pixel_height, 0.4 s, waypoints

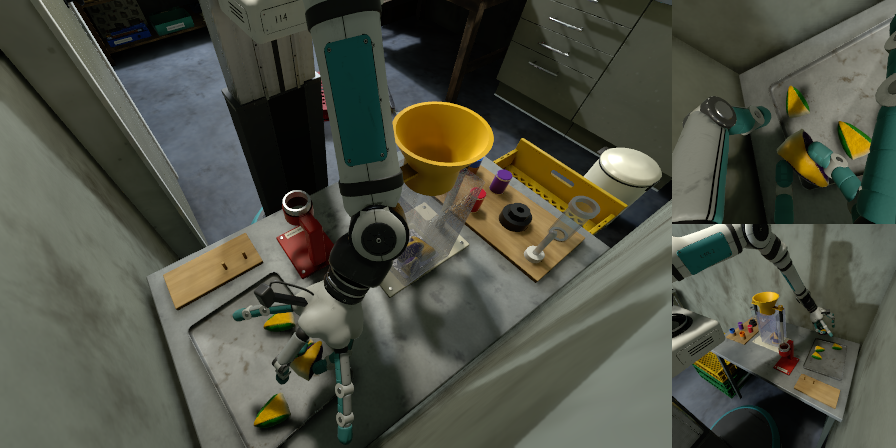R -72 518 111, -45 76 -47, 53 65 55, 50, tips 0 -33 146, 112 -36 129, 20 26 146, -19 27 146, -113 -36 129. Camera 673, -3 81 58, 100 3 0

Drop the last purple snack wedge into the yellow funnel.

R324309234505485499498t500500500i500500500m498499500r502500500l500500500
